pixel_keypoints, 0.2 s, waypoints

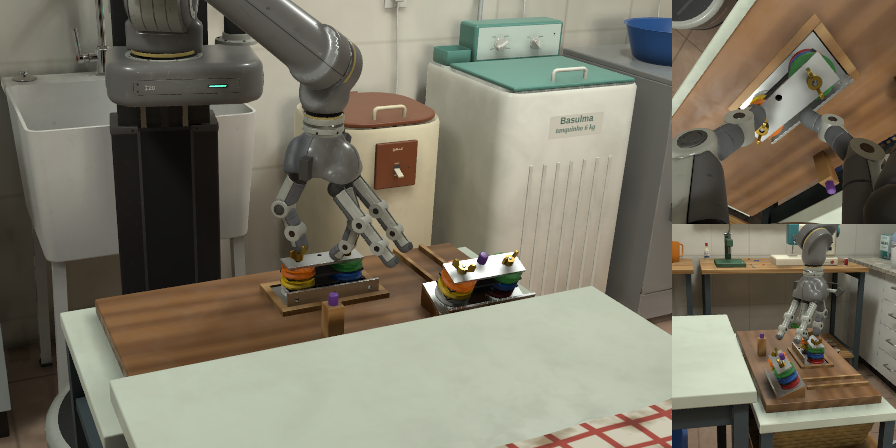R -25 29 1360, -4 93 37, 92 18 -36, 36, tips 0 -32 177, 30 124 157, 0 27 178, -30 125 157. Camera 1439, 3 -93 -37

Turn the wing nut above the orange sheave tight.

R495426479476535479508546480t500503499i500500500m500499500r500499501
